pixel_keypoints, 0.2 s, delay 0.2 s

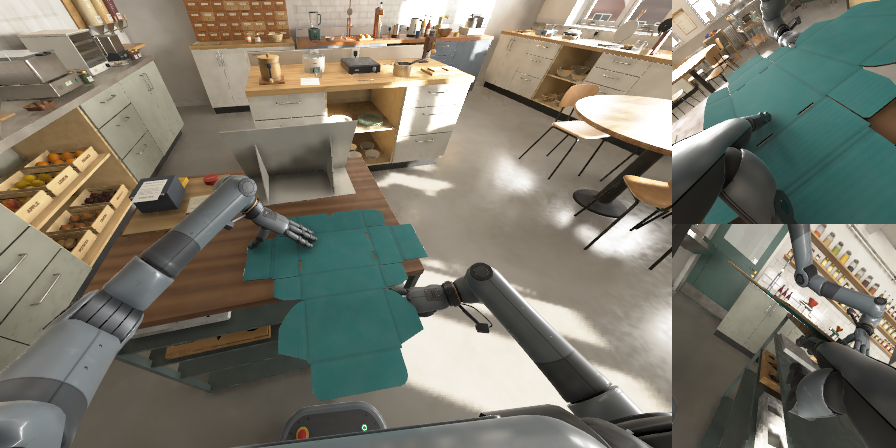R 186 264 638, -44 64 63, -90 -28 -35, 50, tips 28 82 93, 33 143 96, 6 153 102, -22 144 97. L -180 73 702, -8 76 65, -99 -1 -10, 96, tips 20 33 112, 34 -144 95, 6 -159 94, -22 -147 93. Base. Camera 1413, 0 -69 -72

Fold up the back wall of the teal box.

R592607500573637500554632500t500500500i501501500r500501500 L440496523424539515461539517t500493505i500499499m500497496r500499497 B500500500
